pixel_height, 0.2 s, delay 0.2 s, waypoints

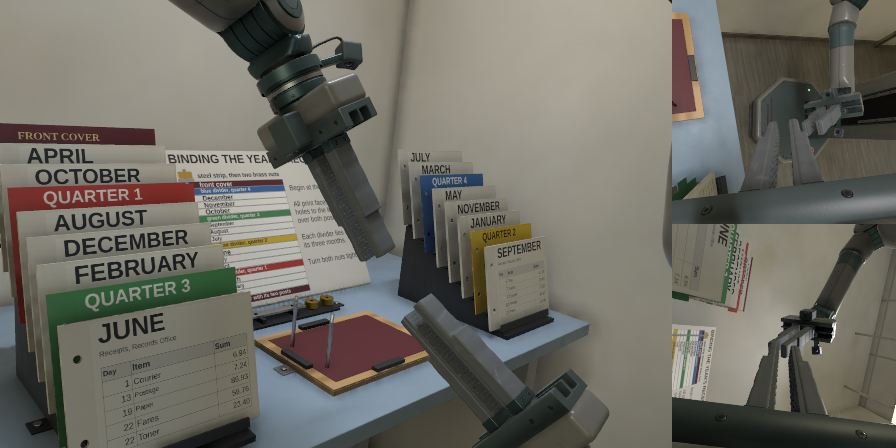R 104 198 524, -69 -56 46, 36 -82 -45, 13. L 54 147 585, 53 84 -10, 57 -44 -69, 14. Base. Camera 383, 2 21 98, 100 -10 0

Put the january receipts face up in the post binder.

R423316186 L372244237 B513489503
